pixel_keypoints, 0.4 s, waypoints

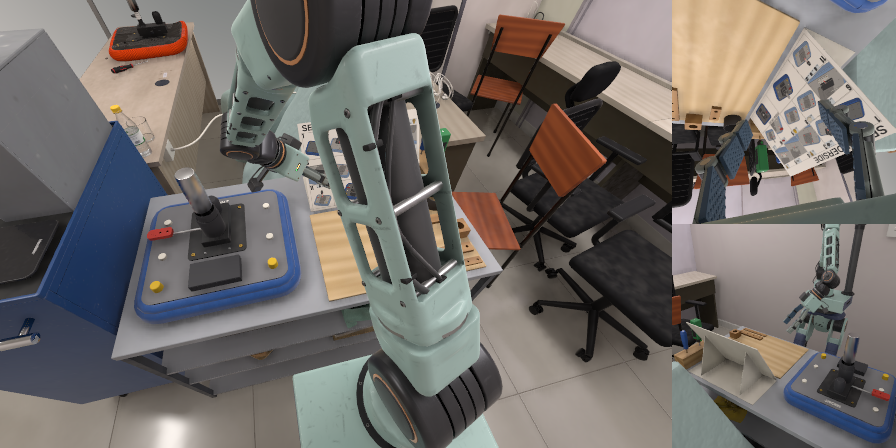R -61 -130 748, 38 8 92, -80 -47 37, 89. Base. Camera 770, 0 -62 -78

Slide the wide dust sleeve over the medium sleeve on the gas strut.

R504411611537446582511418591 B500500500
